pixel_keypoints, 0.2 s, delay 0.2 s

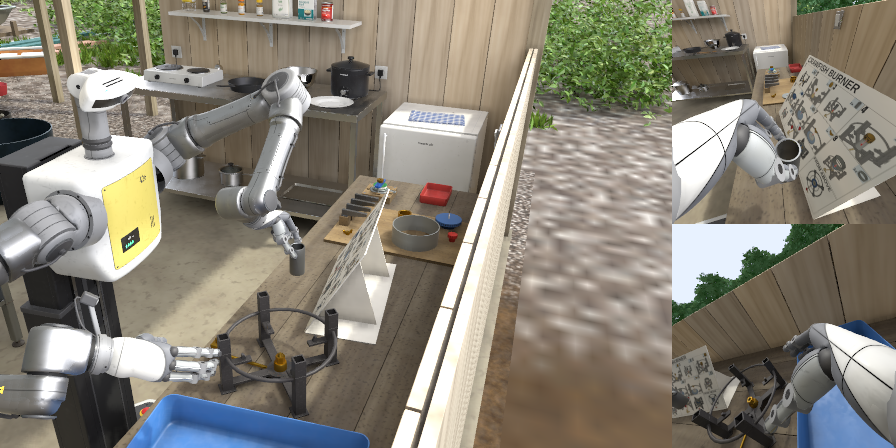R -279 231 1043, 37 10 92, 90 22 -39, 104, tips 9 -10 133, 25 112 135, 7 113 135, -11 113 131. L -105 65 1458, 47 82 32, -17 44 -88, 21, tips 14 -25 134, 17 -75 135, 7 -48 68, -12 -47 60. Base. Camera 933, 3 -89 -45

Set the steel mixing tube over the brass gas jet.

R307692500326668500378697500t500500500i500500500r500500500 L428503438450568439454560431t502478494i503522493m500500501r500500500 B500500500
